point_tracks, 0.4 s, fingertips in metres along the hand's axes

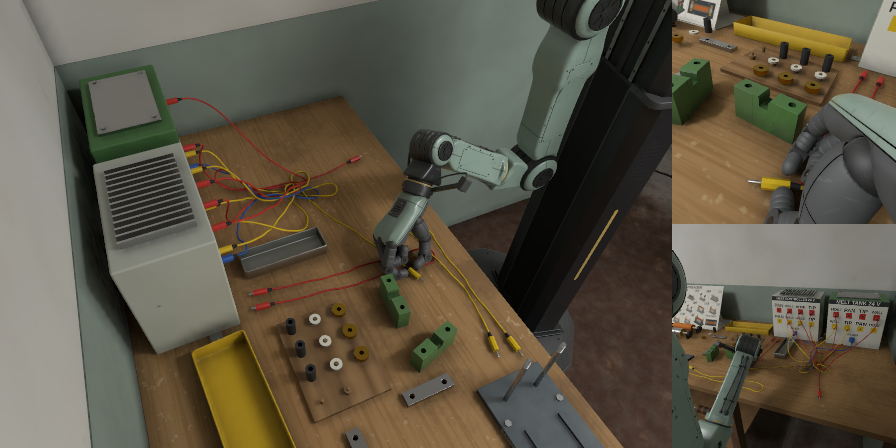R 156 103 1019, 25 88 39, -85 40 -35, 6, tips 22 39 129, 24 74 131, 8 53 90, -14 48 80. Base. Camera 827, -1 -67 -74
0: (398.0, 221.2, 0.972)
1: (414.5, 269.5, 1.023)
2: (404.7, 274.8, 1.014)
3 thumb: (0.022, 0.039, 0.129)
4 index: (0.024, 0.074, 0.131)
5 middle: (0.008, 0.053, 0.090)
6 ring: (-0.014, 0.048, 0.080)
base: (0.000, 0.000, 0.000)

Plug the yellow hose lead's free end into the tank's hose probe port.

0: (398.2, 222.9, 0.975)
1: (414.2, 271.0, 1.027)
2: (404.4, 276.3, 1.018)
3 thumb: (0.022, 0.038, 0.129)
6 ring: (-0.014, 0.048, 0.079)
